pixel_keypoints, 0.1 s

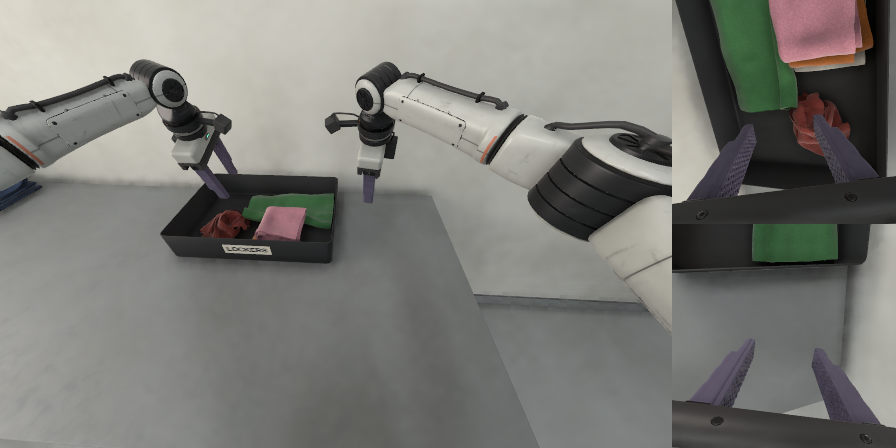R 93 -100 593, 9 46 88, 25 -87 43, 70. L -293 -114 606, 1 47 88, -6 88 -47, 71. Base. Head 6 43. Camera 514, 0 -73 -68

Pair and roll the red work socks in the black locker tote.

R536392500 L362387505381458503390422500 B500500500 E501500
